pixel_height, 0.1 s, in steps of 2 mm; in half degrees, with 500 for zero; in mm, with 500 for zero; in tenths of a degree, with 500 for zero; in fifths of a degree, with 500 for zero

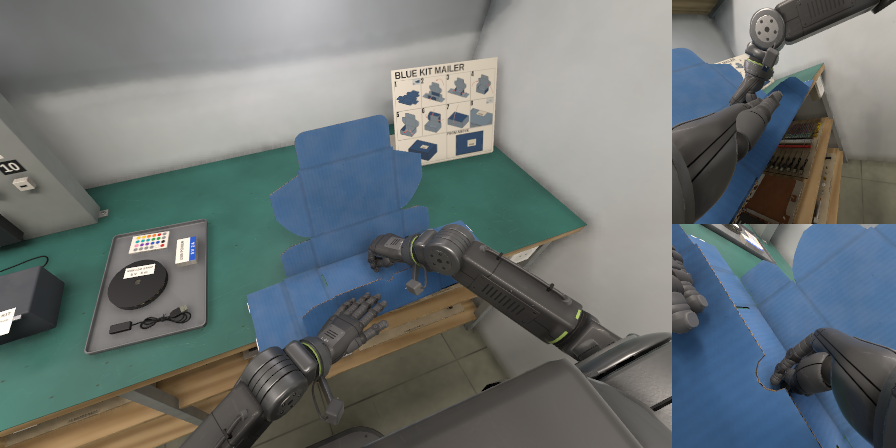R 91 588 366, -13 99 7, -76 -15 63, 0, tips 11 52 97, 18 34 101, 3 36 100, -10 42 101, -23 43 92. L 52 574 189, 46 89 9, -47 33 -82, 24, tips 47 -87 62, 22 -120 82, 3 -128 86, -15 -122 82, -34 -101 74. Base. Head -20 50. Camera 1400, 0 77 64, 100 0 0

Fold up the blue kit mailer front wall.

R375269402499500500500t498486507i503508503m498506504r500500500 L378359412499495496501t500500500i500500499m500500500r500500500l500501500
